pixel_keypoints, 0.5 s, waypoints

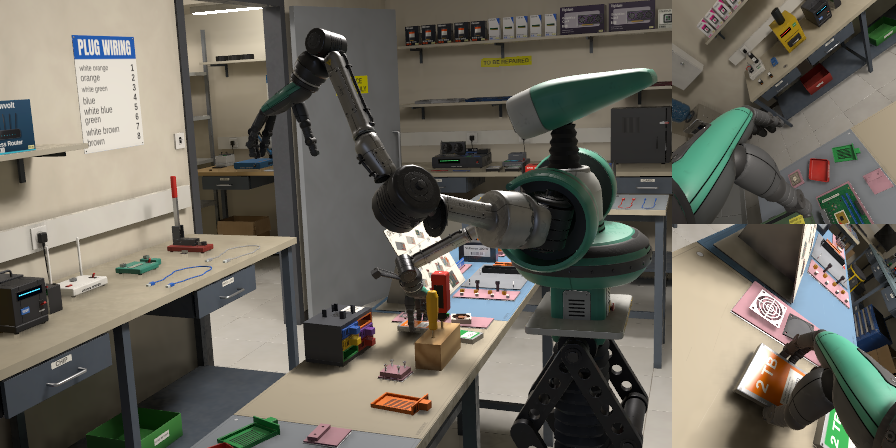R 240 295 2455, 5 98 18, 46 -19 87, 64, tips 15 8 125, 24 86 125, 7 86 125, -10 41 57, -21 40 53. L -96 -143 1610, 6 98 18, 92 2 -40, 96, tips 15 12 123, 21 -106 124, 4 -106 125, -13 -107 122, -28 -104 102. Base. Camera 763, -6 -98 -18

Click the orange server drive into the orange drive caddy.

R577533491573597494582588489t503539492i498479497m499480496r499502498l500501498 L446296500 B500500500
